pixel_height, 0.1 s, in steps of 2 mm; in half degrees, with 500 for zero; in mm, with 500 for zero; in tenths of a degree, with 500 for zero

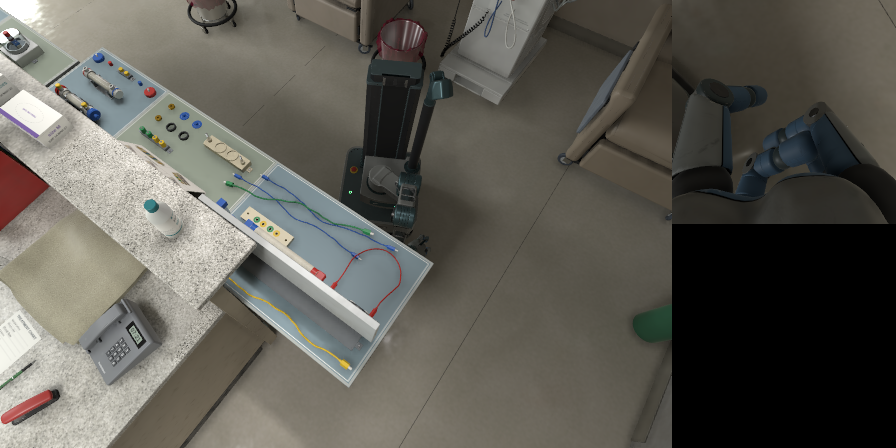R 439 2053 779, 58 73 37, -4 47 -88, 46, tips 0 -39 158, -17 0 125, 0 26 158, 23 0 96. Base. Camera 2247, -3 91 41, 100 3 0

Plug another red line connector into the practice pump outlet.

R423248093t500500500i496500496m500501500r501500503 B500500500
